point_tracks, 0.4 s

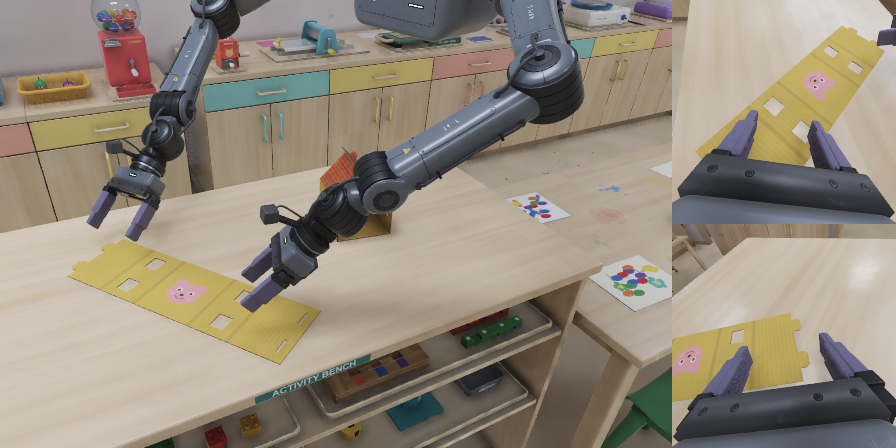R -440 6 1044, -37 87 -32, -89 -24 38, 94. L -144 109 899, -73 63 26, -13 -51 85, 71. Base. Camera 1419, 3 -84 -54
0: (142.2, 175.0, 1.082)
1: (134.4, 233.2, 1.022)
2: (92.2, 219.4, 1.066)
10: (300.8, 243.4, 0.867)
11: (250.5, 271.2, 0.937)
12: (250.4, 303.9, 0.860)
base: (0.000, 0.000, 0.000)

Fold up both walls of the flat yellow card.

0: (142.1, 174.4, 1.082)
1: (134.3, 232.6, 1.022)
2: (92.1, 218.8, 1.065)
10: (311.9, 237.7, 0.888)
11: (252.7, 269.4, 0.939)
12: (273.5, 307.8, 0.851)
